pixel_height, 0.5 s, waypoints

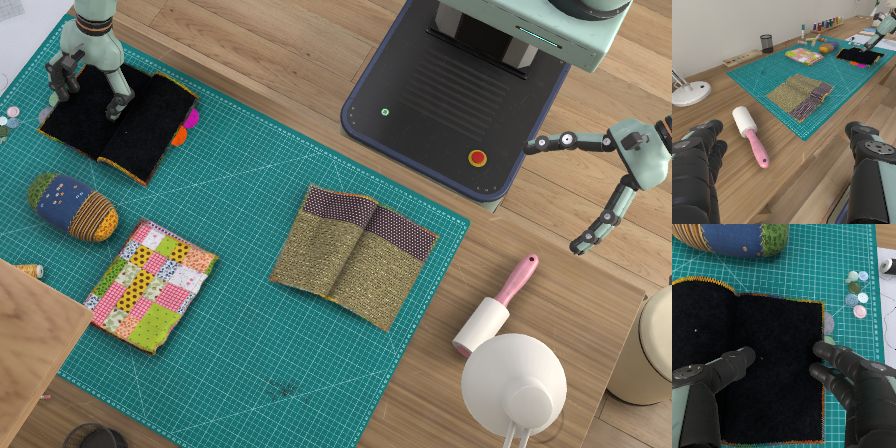R -411 1348 704, -23 92 -32, -88 -6 47, 74, tips 0 -49 177, 15 47 178, -15 46 178. L 406 1182 460, -77 56 -30, -36 0 93, 152, tips 0 92 176, 15 -90 178, -15 -90 178. Camera 1377, 4 95 32, 100 -4 0

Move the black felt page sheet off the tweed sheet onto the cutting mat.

R084094026500500500501t500503499i500500500m500507501 L558194195500500500500t500500500i500501500m500500500
